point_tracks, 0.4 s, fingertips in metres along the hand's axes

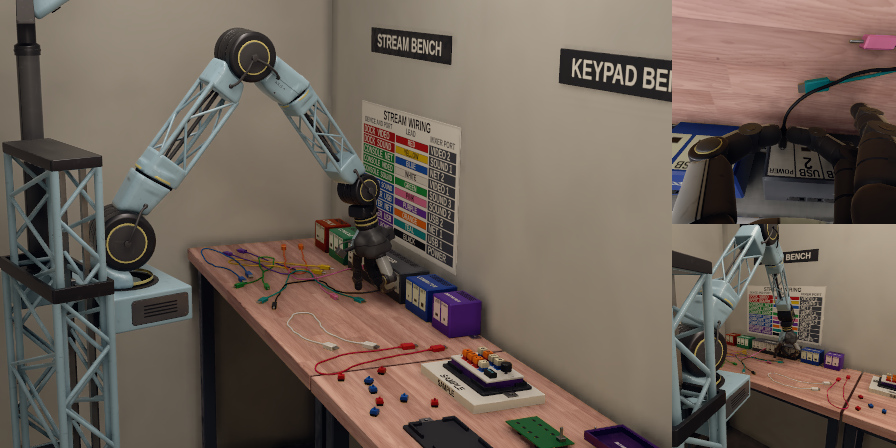R 122 168 2719, 24 92 31, -39 -20 90, 5, tips 0 -15 158, 30 96 176, 0 13 160, -30 95 176. Base. Camera 818, 1 -97 -23
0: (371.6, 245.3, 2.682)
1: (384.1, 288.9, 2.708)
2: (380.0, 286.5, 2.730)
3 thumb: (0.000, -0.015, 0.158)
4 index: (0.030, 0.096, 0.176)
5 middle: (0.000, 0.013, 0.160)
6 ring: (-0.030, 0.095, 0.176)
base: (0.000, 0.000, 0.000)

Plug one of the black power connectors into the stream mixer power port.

0: (373.9, 245.2, 2.683)
1: (385.9, 288.5, 2.711)
2: (382.5, 286.6, 2.729)
3 thumb: (0.000, 0.001, 0.147)
4 index: (0.030, 0.095, 0.176)
5 middle: (0.000, -0.013, 0.143)
